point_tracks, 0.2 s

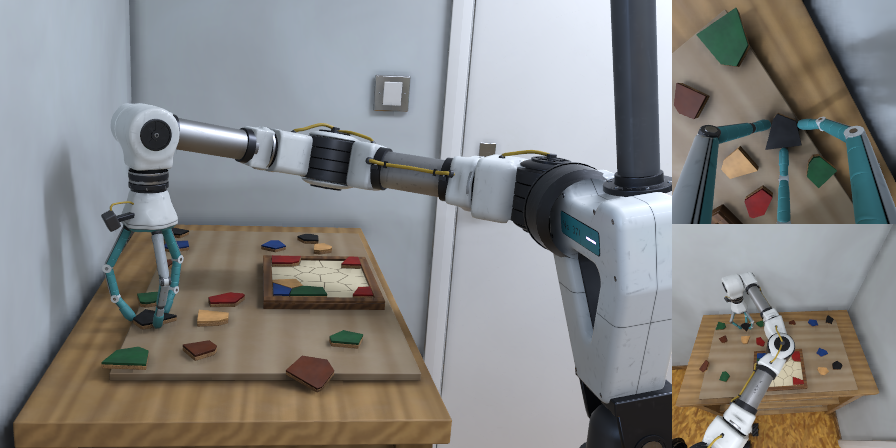R -294 143 1187, -5 97 25, -53 -24 81, 48, tips 0 -30 200, 26 15 199, -26 15 199. Base. Camera 476, 4 -97 -25
0: (148.7, 240.5, 1.156)
1: (157.2, 320.5, 1.159)
2: (143.2, 306.1, 1.214)
3: (0.000, -0.030, 0.200)
4: (0.026, 0.015, 0.199)
5: (-0.026, 0.015, 0.199)
base: (0.000, 0.000, 0.000)

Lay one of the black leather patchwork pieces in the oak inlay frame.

0: (148.8, 240.3, 1.156)
1: (155.1, 318.2, 1.167)
2: (145.1, 307.9, 1.206)
3: (0.000, -0.023, 0.199)
4: (0.020, 0.011, 0.199)
5: (-0.020, 0.011, 0.199)
